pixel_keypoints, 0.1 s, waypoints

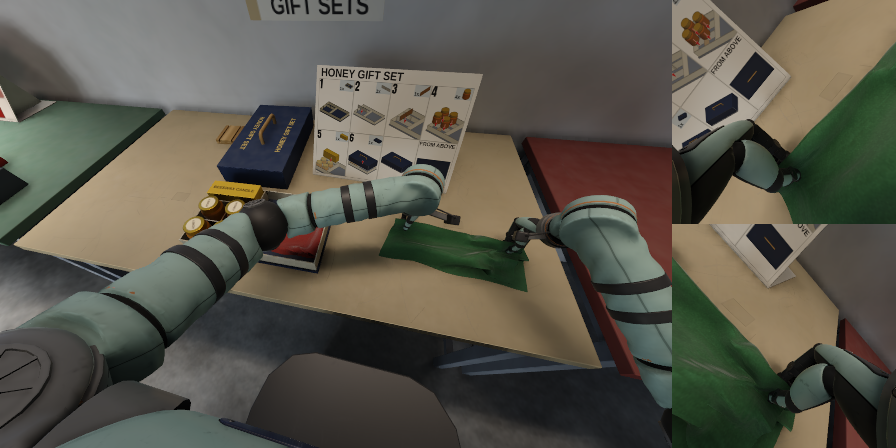R 415 55 538, 0 70 72, 29 -69 67, 0, tips 12 30 105, 19 41 105, 5 42 105. L 185 -1 588, -1 70 72, -28 69 -67, 0, tips 13 -28 104, 17 -40 105, 4 -39 105. Base. Camera 512, -4 -58 -81

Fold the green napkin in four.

R703477504672538499669526508t503522491i497488494m499493497 L582443503569503499569492507t502479492i500513494m500505497 B500499500
